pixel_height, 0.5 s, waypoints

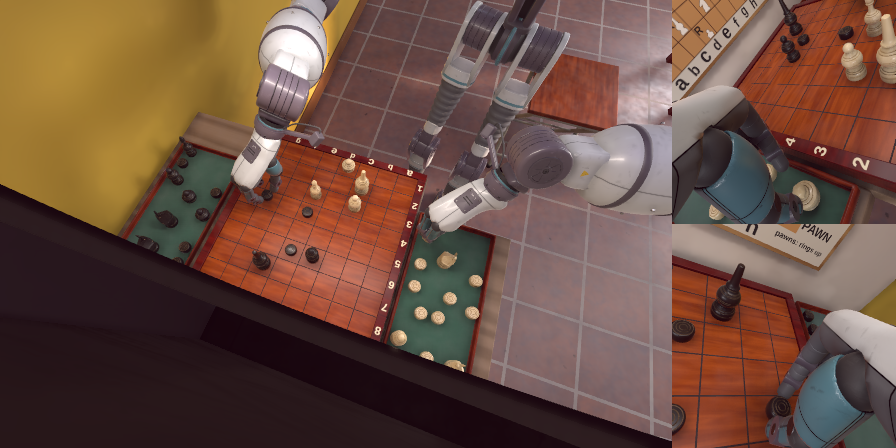R -181 680 362, 0 100 0, -76 0 -65, 12, tips 21 34 153, 23 79 156, 9 54 86. L 219 679 268, 0 100 0, 87 0 50, 15, tips 21 -33 154, 23 -83 155, 8 -54 92. Base. Camera 754, -1 93 38, 100 1 0

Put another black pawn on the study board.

R266196052500500500488t500506499i500495499m500500500 L432232043500500500501t500500499i500500501m500500500 B500500500
